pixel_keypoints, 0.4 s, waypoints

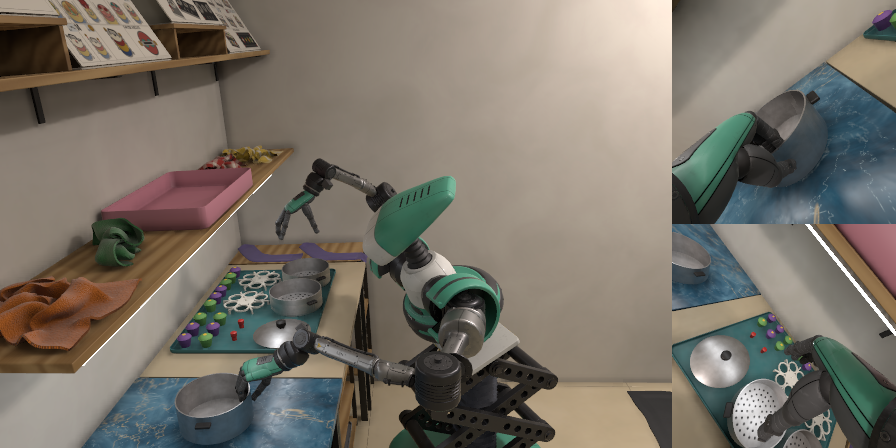R -120 29 1813, 7 95 31, -96 15 -25, 96, tips 15 -12 123, 21 106 124, 4 106 125, -13 107 122, -28 104 102. L -214 430 1406, -24 92 31, 97 24 6, 0, tips 17 -39 124, 20 -54 125, 4 -52 125, -12 -53 122, -26 -59 109. Base. Camera 885, -8 -95 -31

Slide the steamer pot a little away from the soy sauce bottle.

R459459500 L424693500420755500409751500t499506499i500493500m500491500r500491500l500492500
